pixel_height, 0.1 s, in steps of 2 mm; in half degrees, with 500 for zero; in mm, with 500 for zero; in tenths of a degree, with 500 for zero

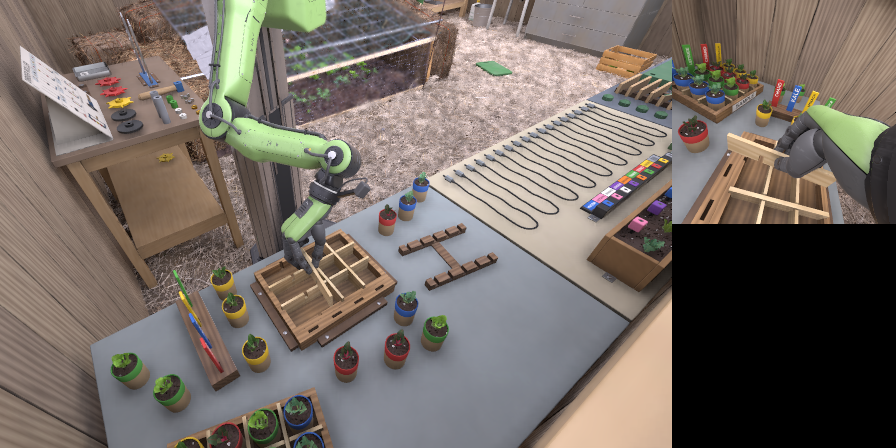R -62 546 447, 11 96 -26, -89 -2 -46, 1, tips 16 38 124, 24 54 126, 7 55 125, -10 43 56. Base. Camera 1485, -1 69 72, 100 2 0

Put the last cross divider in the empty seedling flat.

R300267459499495501499t502513495i498492497m500494497r500500500 B500500500
